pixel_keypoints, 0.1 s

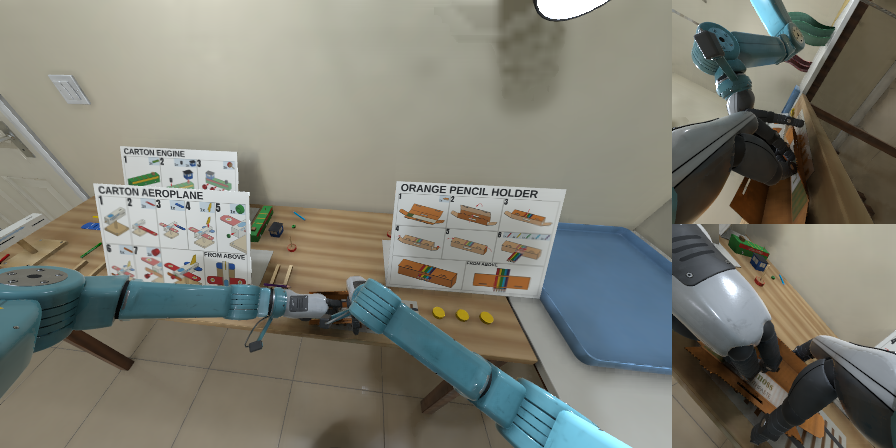R 46 218 582, 0 76 65, -3 -64 76, 96, tips 15 -9 124, 21 103 125, 4 103 125. L -12 228 575, 48 42 77, -87 29 39, 1, tips 15 -39 124, 21 -55 125, 4 -56 125. Base. Head 3 41. Camera 570, 0 -75 -66

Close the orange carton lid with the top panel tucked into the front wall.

R520583503t500499500i500501500m500500500 L467624507489634509500631502t502510502i500500500m500500500 B500500500
